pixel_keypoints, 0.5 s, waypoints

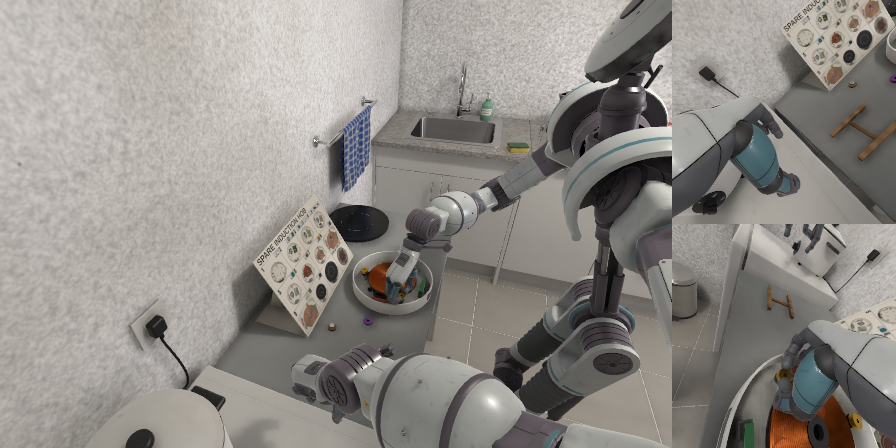R 209 238 1193, 4 82 57, -75 40 -53, 7, tips 25 37 133, 30 75 135, 9 54 89. L -36 378 778, 4 83 56, 77 33 -54, 50, tips 21 -10 153, 21 -106 155, 8 -54 93. Base. Camera 1702, -4 -83 -56

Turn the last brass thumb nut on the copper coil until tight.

R566566499565606496561608503t502522489i501478487m500500493 L479712500494776502472750498t500500500i500500500m500500499 B500500500
